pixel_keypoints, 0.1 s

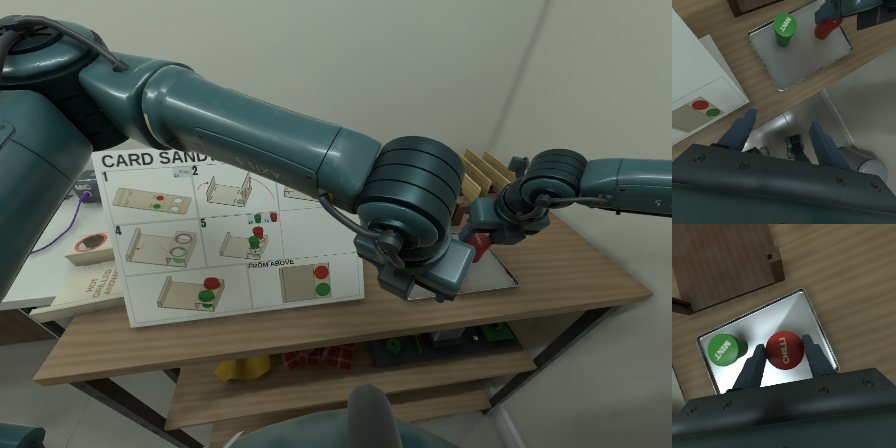R 290 27 537, 3 41 91, 100 4 -5, 50. L 103 75 363, 25 46 85, 82 36 -44, 74. Base. Head 6 40. Camera 444, 0 -77 -64

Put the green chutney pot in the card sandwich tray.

R693463440636507451669509453 L583493619613571589553531583 B500500500
